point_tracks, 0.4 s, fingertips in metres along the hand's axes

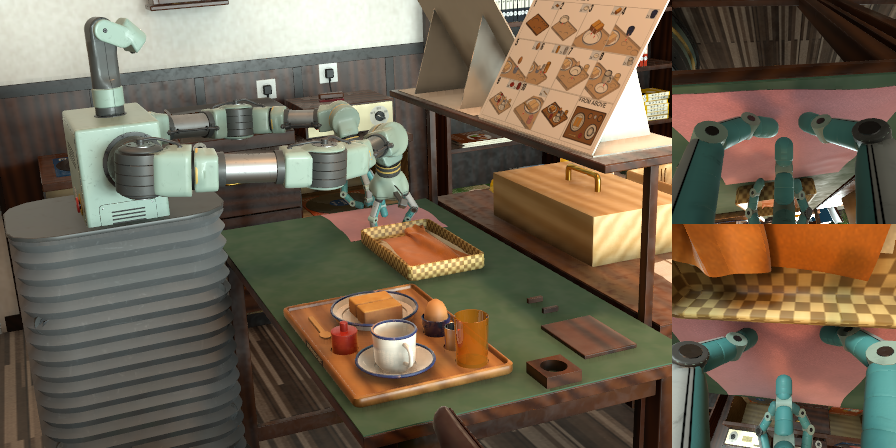R 133 -8 2257, 6 78 62, -98 -7 18, 63, tips 0 -37 147, 39 23 146, -32 18 147. L 80 -53 2421, 27 96 0, 68 -19 71, 18, tips 0 24 143, 13 -7 140, -11 -6 139. Base. Camera 702, -6 -95 -30
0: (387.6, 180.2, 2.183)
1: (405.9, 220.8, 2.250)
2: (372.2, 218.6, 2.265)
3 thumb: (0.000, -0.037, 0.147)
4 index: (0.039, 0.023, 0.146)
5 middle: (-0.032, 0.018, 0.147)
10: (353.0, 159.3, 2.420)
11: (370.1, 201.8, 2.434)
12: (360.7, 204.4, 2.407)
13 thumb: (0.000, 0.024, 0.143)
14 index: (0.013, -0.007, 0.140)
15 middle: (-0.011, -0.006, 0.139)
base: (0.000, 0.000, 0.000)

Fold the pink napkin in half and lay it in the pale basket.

0: (388.1, 182.7, 2.185)
1: (405.6, 223.0, 2.253)
2: (373.9, 221.0, 2.267)
4 index: (0.034, 0.017, 0.147)
10: (353.7, 160.9, 2.421)
11: (375.6, 202.0, 2.448)
12: (356.5, 207.3, 2.394)
13 thumb: (0.000, 0.037, 0.146)
14 index: (0.032, -0.018, 0.146)
15 middle: (-0.032, -0.018, 0.147)
